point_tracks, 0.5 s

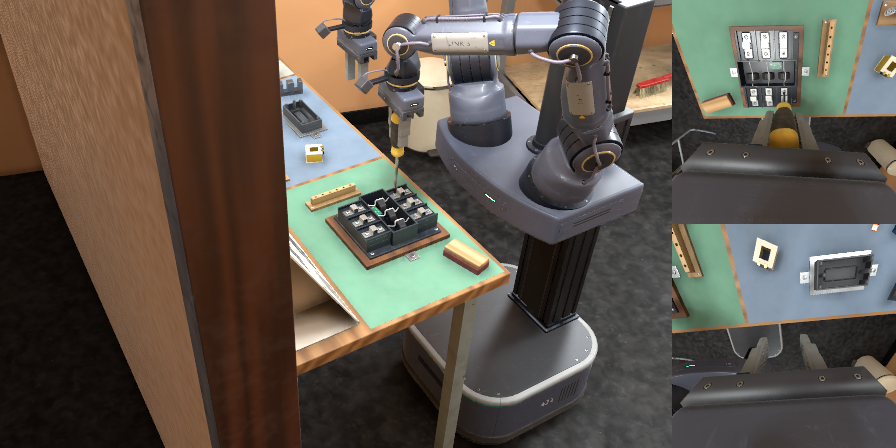R 49 -349 1795, 1 77 64, -48 -56 67, 45. L 129 -181 1536, 1 77 64, -39 -59 71, 29. Base. Camera 1915, 0 -77 -64
0: (356.0, 32.4, 1.718)
1: (362.3, 84.6, 1.773)
2: (348.7, 72.9, 1.817)
10: (400.4, 83.9, 1.459)
11: (392.3, 129.4, 1.553)
12: (403.0, 141.4, 1.519)
base: (0.000, 0.000, 0.000)

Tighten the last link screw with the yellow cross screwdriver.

0: (356.0, 32.4, 1.719)
1: (362.3, 84.6, 1.773)
2: (348.7, 73.0, 1.818)
10: (400.2, 83.6, 1.460)
11: (392.2, 134.7, 1.538)
12: (402.1, 135.3, 1.536)
